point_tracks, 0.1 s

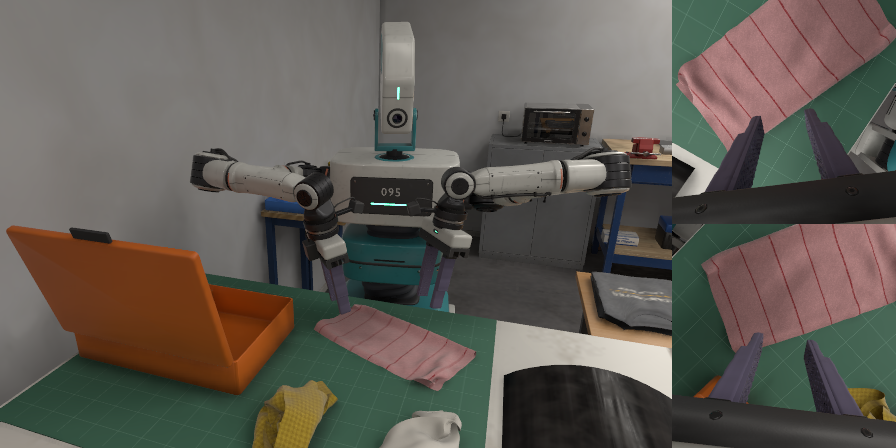R 8 166 1058, 20 89 41, 33 33 -88, 49. L 207 160 1081, -17 95 27, -33 -32 89, 49. Base. Camera 629, -1 -94 -34
0: (327.4, 251.7, 1.010)
1: (333.5, 292.4, 1.089)
2: (344.1, 307.5, 1.028)
10: (441.1, 244.7, 1.048)
11: (421.1, 288.6, 1.111)
12: (436.5, 302.6, 1.050)
base: (0.000, 0.000, 0.000)

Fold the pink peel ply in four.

0: (331.6, 256.7, 0.989)
1: (335.8, 297.2, 1.071)
2: (350.8, 311.8, 1.013)
10: (436.1, 242.9, 1.059)
11: (414.8, 287.4, 1.117)
12: (433.6, 300.4, 1.059)
